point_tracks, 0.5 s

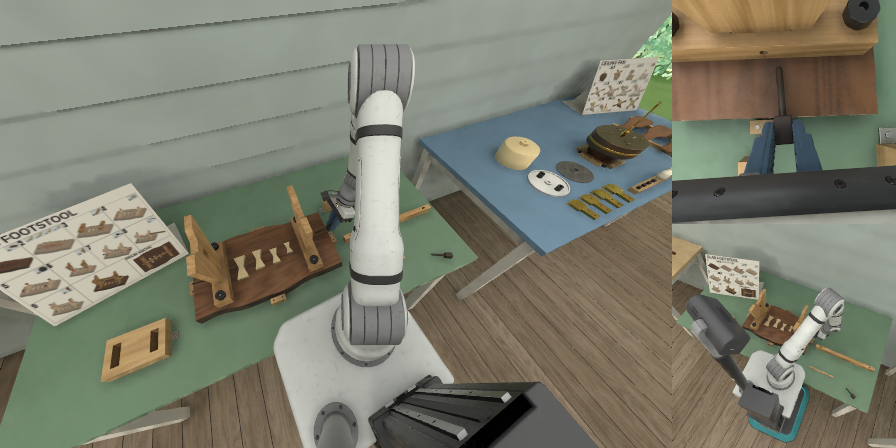R -18 4 864, -38 67 63, -44 -73 52, 17. Base. Camera 777, 0 -59 -81
0: (343.1, 201.2, 0.788)
1: (332.5, 227.6, 0.855)
2: (328.4, 220.6, 0.874)
base: (0.000, 0.000, 0.000)

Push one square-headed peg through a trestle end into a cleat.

0: (344.0, 207.5, 0.780)
1: (332.0, 231.6, 0.852)
2: (329.9, 227.6, 0.863)
